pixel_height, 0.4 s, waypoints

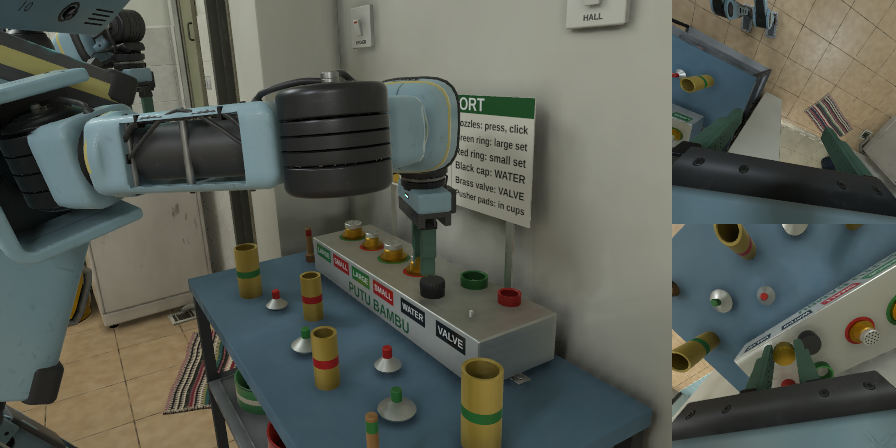R 113 305 740, 0 100 0, -14 0 99, 28. L -450 117 1199, 0 100 1, -66 -1 75, 110. Base. Camera 463, -2 30 95, 100 7 0

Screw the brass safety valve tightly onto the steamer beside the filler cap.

R469277147500430500473 L139124346499500500500 B500500500
